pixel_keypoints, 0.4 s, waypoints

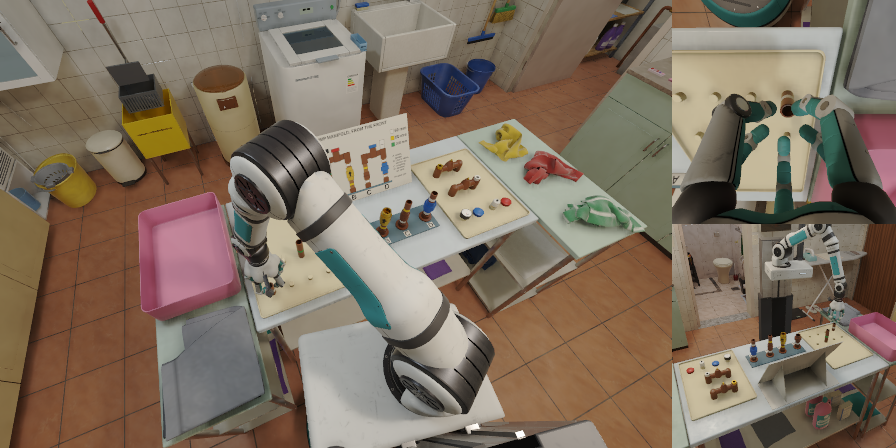R -216 181 937, 1 57 82, -85 -43 30, 40, tips 0 -28 147, 27 -9 147, 17 23 146, -16 23 147, -27 -8 147. Base. Camera 977, 0 -57 -82

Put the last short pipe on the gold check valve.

R425561515441593512425578514i500500500m500500500r500500500l500500500 B500500500
